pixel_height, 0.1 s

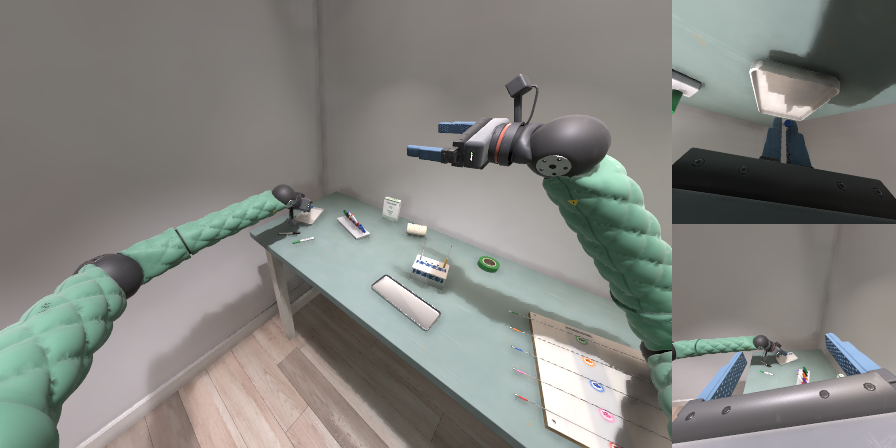R 196 110 490, -66 10 75, 71 -24 66, 110. L -133 500 883, 27 64 71, -93 0 36, 8. Camera 553, 0 55 83, 100 0 0

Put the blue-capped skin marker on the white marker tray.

R429138442500500500500 L306208051500500500498
